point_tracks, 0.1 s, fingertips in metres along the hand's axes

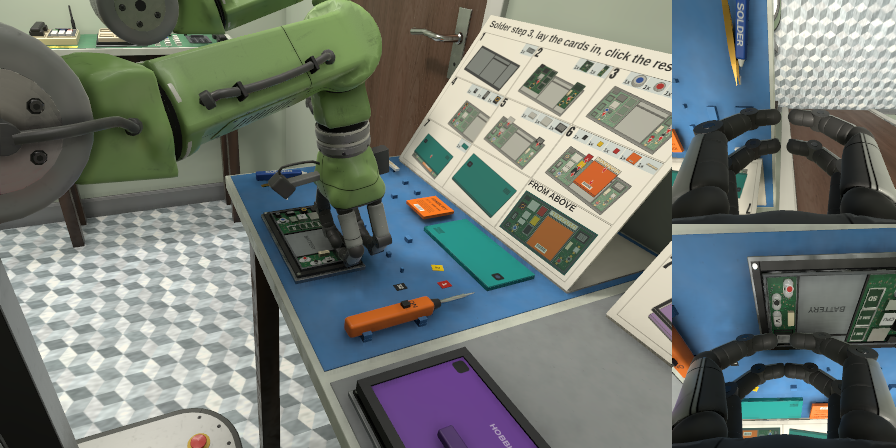R 23 34 584, 10 81 58, -39 -51 77, 11, tips 18 -13 131, 18 14 131, -18 6 130, -18 -6 130. L -18 -198 822, -5 85 53, -38 -51 77, 6, tips 19 11 130, 18 -11 130, -18 -11 131, -18 11 130. Base. Camera 350, 6 -85 -53
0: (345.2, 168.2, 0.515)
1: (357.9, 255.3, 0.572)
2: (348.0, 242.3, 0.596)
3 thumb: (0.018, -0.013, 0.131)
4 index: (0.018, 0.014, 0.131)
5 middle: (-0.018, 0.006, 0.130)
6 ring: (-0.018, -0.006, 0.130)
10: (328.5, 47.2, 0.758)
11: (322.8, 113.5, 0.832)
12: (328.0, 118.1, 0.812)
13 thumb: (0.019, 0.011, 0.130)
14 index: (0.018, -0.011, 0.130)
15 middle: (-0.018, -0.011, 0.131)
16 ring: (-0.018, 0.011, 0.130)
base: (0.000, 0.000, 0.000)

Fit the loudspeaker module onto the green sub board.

0: (345.2, 168.8, 0.515)
1: (357.9, 255.8, 0.572)
2: (348.0, 242.7, 0.596)
3 thumb: (0.018, -0.014, 0.131)
4 index: (0.018, 0.015, 0.131)
5 middle: (-0.018, 0.007, 0.130)
6 ring: (-0.018, -0.007, 0.130)
10: (328.4, 47.2, 0.758)
11: (322.8, 113.5, 0.832)
12: (328.0, 118.0, 0.812)
14 index: (0.018, -0.010, 0.130)
15 middle: (-0.018, -0.011, 0.130)
